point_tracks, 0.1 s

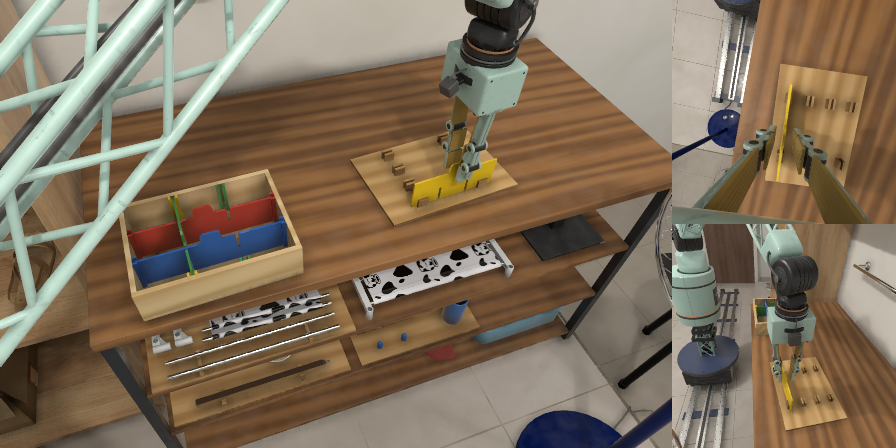R 243 -120 1023, -1 66 75, -40 -69 60, 32. Camera 784, 2 -66 -76
0: (471.0, 112.7, 0.932)
1: (465.4, 170.8, 1.007)
2: (451.0, 154.3, 1.038)

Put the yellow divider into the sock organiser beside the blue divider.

0: (471.0, 112.6, 0.932)
1: (460.9, 165.5, 1.017)
2: (455.4, 159.2, 1.029)
